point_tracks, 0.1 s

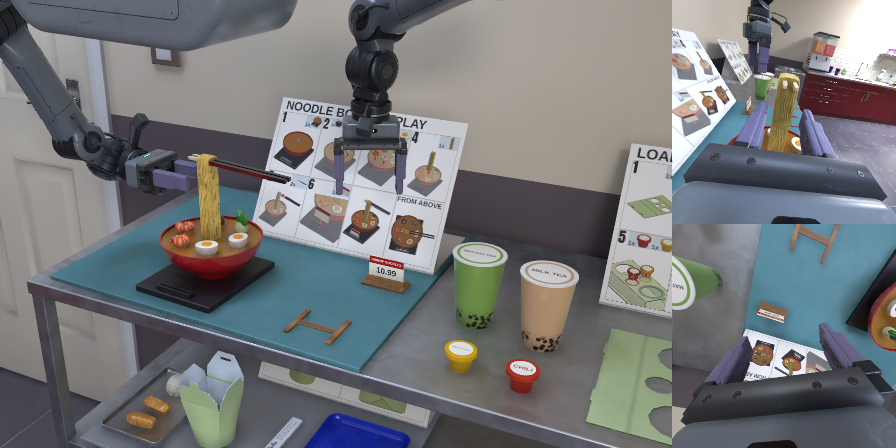R 59 -67 1346, 0 92 40, -100 1 -3, 94. L -264 -85 1409, 87 20 -44, -49 35 -80, 46. Base. Camera 1556, 1 -91 -40
0: (369.8, 118.6, 1.299)
1: (400.6, 184.6, 1.348)
2: (336.0, 185.1, 1.344)
10: (142.3, 166.1, 1.462)
11: (180.1, 182.6, 1.382)
12: (203.1, 171.7, 1.435)
base: (0.000, 0.000, 0.000)

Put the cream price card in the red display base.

0: (382.8, 139.8, 1.320)
1: (412.2, 207.3, 1.355)
2: (349.7, 200.8, 1.381)
10: (128.3, 157.5, 1.474)
11: (165.0, 173.3, 1.394)
12: (188.3, 162.9, 1.447)
